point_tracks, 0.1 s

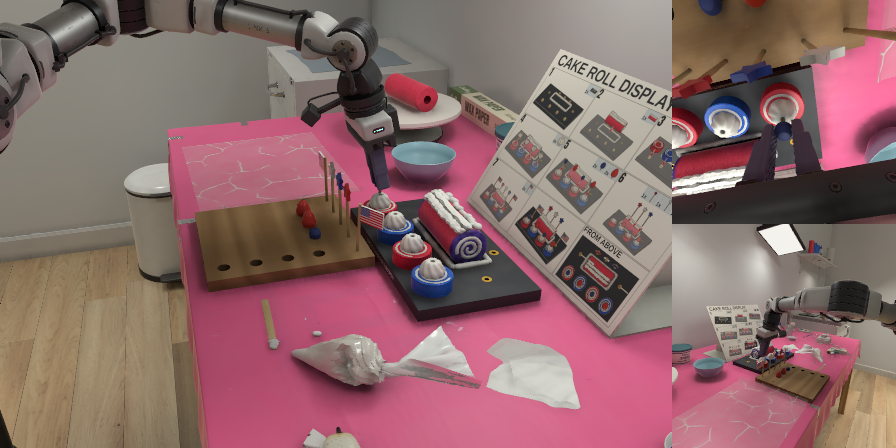R 71 -74 1076, 22 84 50, -26 -45 86, 18. Base. Camera 1280, -1 -89 -46
0: (364.5, 109.3, 1.016)
1: (382.5, 182.1, 1.060)
2: (375.1, 173.1, 1.092)
base: (0.000, 0.000, 0.000)

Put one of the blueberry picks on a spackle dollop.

0: (364.6, 114.7, 1.020)
1: (382.1, 186.6, 1.065)
2: (375.5, 178.4, 1.095)
base: (0.000, 0.000, -0.001)
